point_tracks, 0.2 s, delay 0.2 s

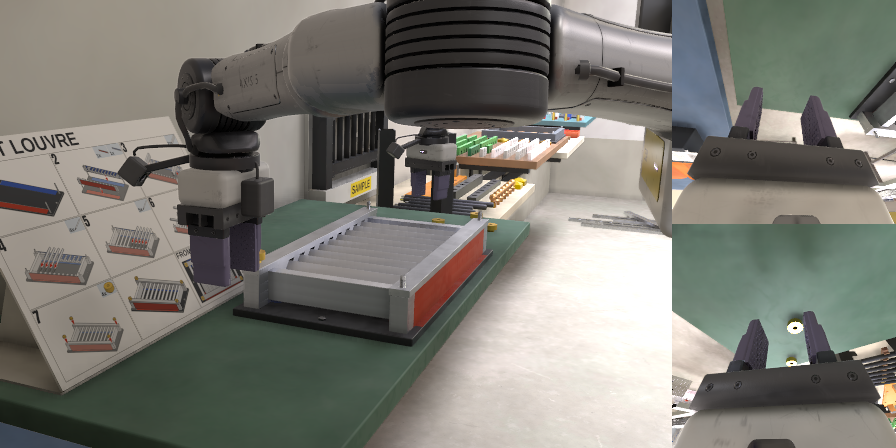R 196 -68 1549, -1 97 22, -74 -16 66, 44. L -112 43 761, -1 97 23, 40 -20 89, 48. Base. Camera 365, 2 -97 -23
0: (430.8, 133.6, 1.522)
1: (441.1, 192.8, 1.528)
2: (416.0, 188.7, 1.570)
10: (223.7, 148.4, 0.734)
11: (243.1, 256.1, 0.792)
12: (208.3, 272.7, 0.731)
base: (0.000, 0.000, 0.000)

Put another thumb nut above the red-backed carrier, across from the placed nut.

0: (440.7, 144.2, 1.574)
1: (450.6, 201.4, 1.580)
2: (426.1, 197.2, 1.622)
10: (223.6, 148.3, 0.734)
11: (243.0, 256.1, 0.792)
12: (208.1, 272.6, 0.731)
